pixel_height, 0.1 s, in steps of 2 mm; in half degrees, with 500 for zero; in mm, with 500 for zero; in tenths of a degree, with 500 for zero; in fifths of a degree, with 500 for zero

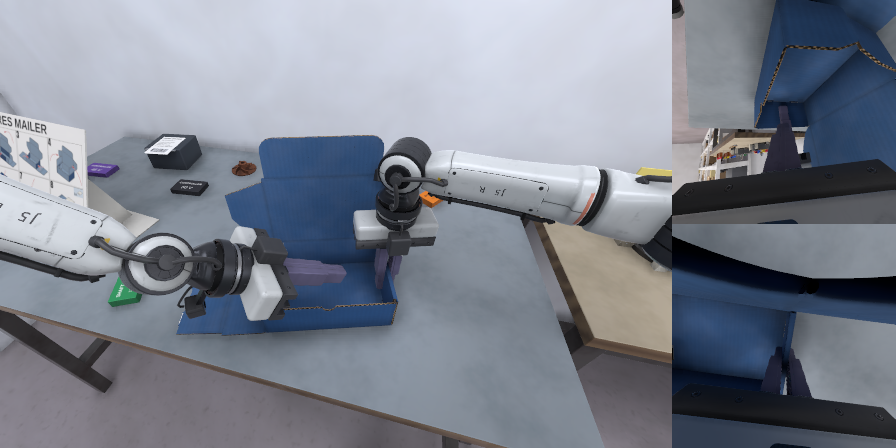R 95 456 341, 0 100 0, 100 0 7, 9. L 0 376 294, 73 56 39, -47 -1 88, 0. Base. Head 0 42. Camera 1292, 0 67 74, 100 0 0

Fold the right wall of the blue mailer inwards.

R383282413500500500499 L352272457500500500502 B500500500
